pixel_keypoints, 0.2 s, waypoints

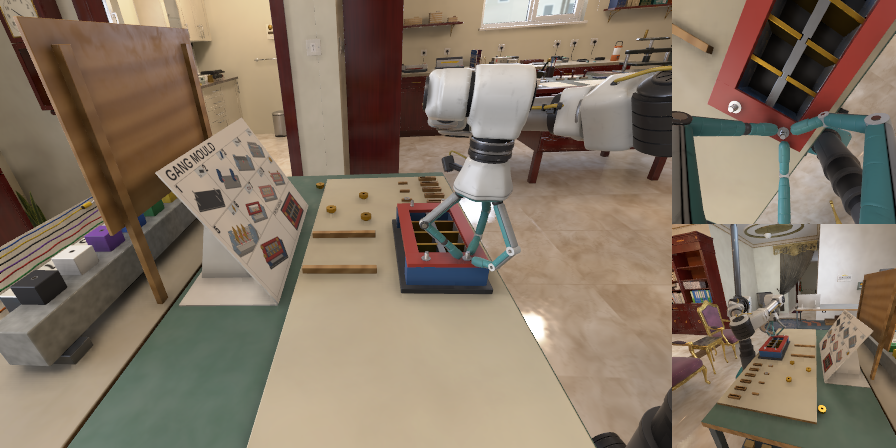R 232 78 595, 2 88 48, 100 3 -9, 20, tips 0 -16 167, 14 8 167, -14 9 168. Base. Camera 417, -6 -88 -47

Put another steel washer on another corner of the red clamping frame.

R640457490615548491641549491t500500500i500500500m500500500
